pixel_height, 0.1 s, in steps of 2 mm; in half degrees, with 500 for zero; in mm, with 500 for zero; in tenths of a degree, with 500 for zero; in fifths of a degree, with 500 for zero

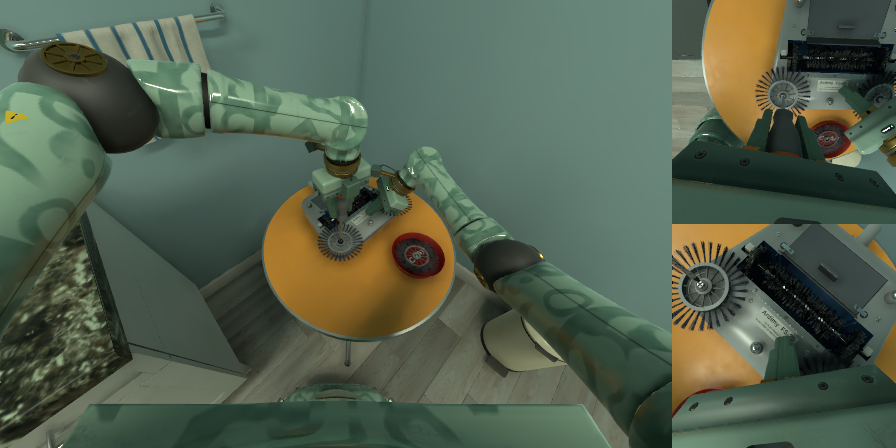R 106 523 458, -51 86 3, -12 -11 99, 0. L 11 398 356, -1 100 1, 85 0 52, 32. Base. Head 0 52. Camera 1334, 0 79 62, 100 0 0

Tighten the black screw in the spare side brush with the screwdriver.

R369212402500500499501 L339208468500470500468 B500500500
